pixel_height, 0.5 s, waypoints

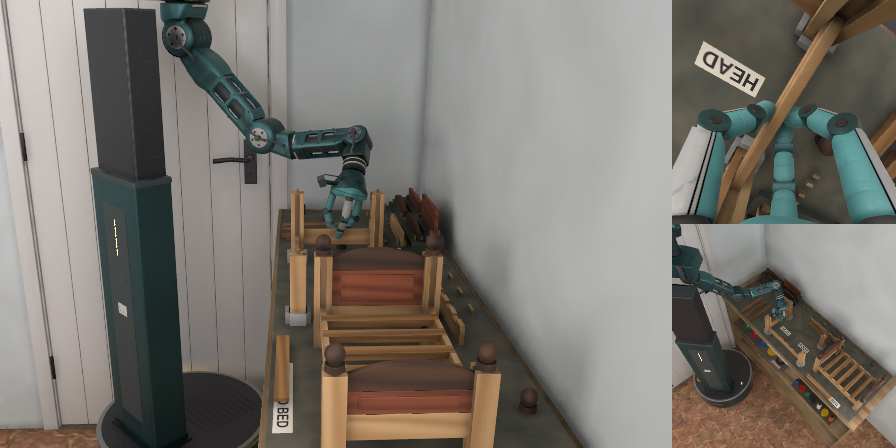R 15 492 1505, -24 96 -12, -10 10 99, 5, tips 0 -18 153, 6 4 149, -6 3 152. Base. Camera 580, 1 30 95, 100 -2 0

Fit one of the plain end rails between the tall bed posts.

R337232083500500499495t500504499i498499499m504498498 B500500500
